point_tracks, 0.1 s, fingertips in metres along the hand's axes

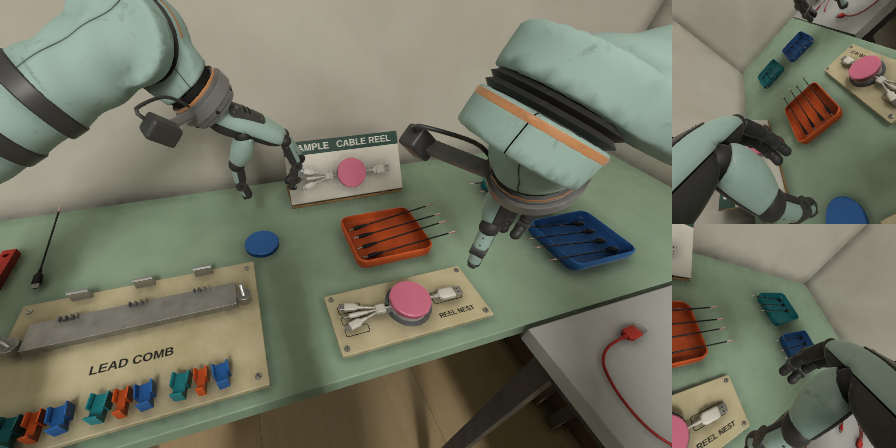R 174 19 342, -3 74 67, 75 -43 50, 62, tips 13 2 105, 18 76 105, 3 76 105. L -88 -51 414, -3 74 68, -90 27 -33, 47, tips 13 -9 105, 18 -69 106, 3 -69 106. Base. Camera 367, 3 -74 -68
0: (547.0, 140.3, 0.261)
1: (473.4, 258.3, 0.322)
2: (510.5, 224.4, 0.363)
3 thumb: (0.013, 0.002, 0.105)
4 index: (0.018, 0.076, 0.105)
5 middle: (0.003, 0.076, 0.105)
10: (255.8, 92.6, 0.333)
11: (243.5, 190.6, 0.402)
12: (292.6, 179.0, 0.425)
13 thumb: (0.013, -0.009, 0.105)
14 index: (0.018, -0.069, 0.106)
15 middle: (0.003, -0.069, 0.106)
base: (0.000, 0.000, 0.000)

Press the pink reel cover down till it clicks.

0: (555.0, 140.6, 0.261)
1: (480.5, 258.5, 0.322)
2: (516.9, 224.4, 0.363)
5 middle: (0.004, 0.076, 0.105)
10: (255.7, 92.9, 0.333)
11: (243.2, 190.8, 0.403)
12: (292.6, 179.1, 0.425)
